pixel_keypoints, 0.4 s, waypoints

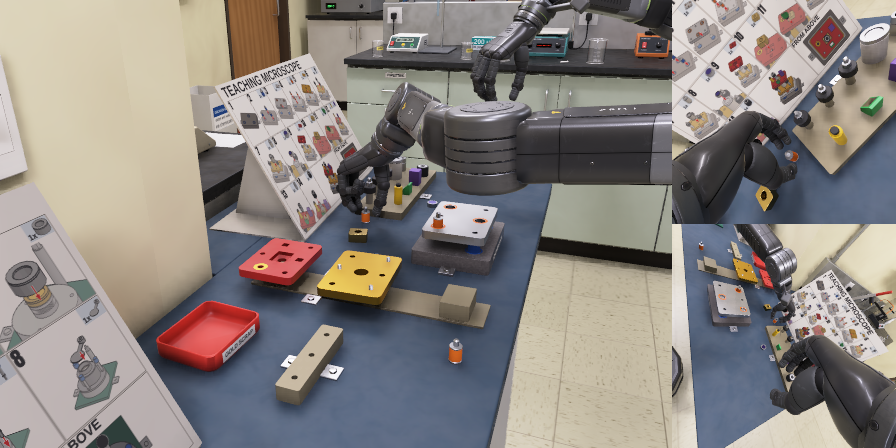R 329 -254 1168, 2 92 39, -92 17 -35, 35, tips 15 22 124, 21 72 125, 4 73 125, -13 73 122, -27 75 109. L 55 -33 1101, 3 92 39, 79 22 -57, 30, tips 15 -24 124, 23 -69 125, 6 -69 125, -10 -40 66, -22 -39 59. Base. Camera 439, -2 -92 -40

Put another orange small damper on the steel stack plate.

R670212500675305499654309501t500500500i500499500m500500500r500500500l500500500 L528386503540482503518474503t500500500r500500500l500500500 B500500500
